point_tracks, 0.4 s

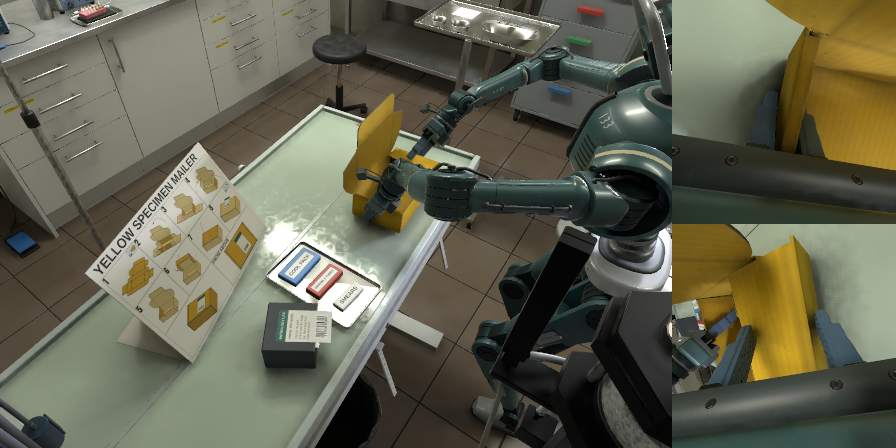R 236 -202 1363, -63 74 23, 37 4 93, 60. L 91 -26 1268, -36 47 81, 53 -61 59, 14. Base. Camera 909, 0 -70 -72
0: (440.1, 125.0, 1.336)
1: (410.0, 154.0, 1.326)
2: (415.7, 158.5, 1.400)
10: (386.6, 191.2, 1.171)
11: (370.4, 210.2, 1.278)
12: (364.5, 217.4, 1.257)
base: (0.000, 0.000, 0.000)

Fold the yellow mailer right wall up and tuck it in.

0: (434.9, 124.3, 1.302)
1: (405.0, 156.4, 1.322)
2: (411.5, 155.9, 1.381)
10: (386.7, 195.3, 1.181)
11: (369.8, 213.7, 1.287)
12: (364.1, 220.9, 1.266)
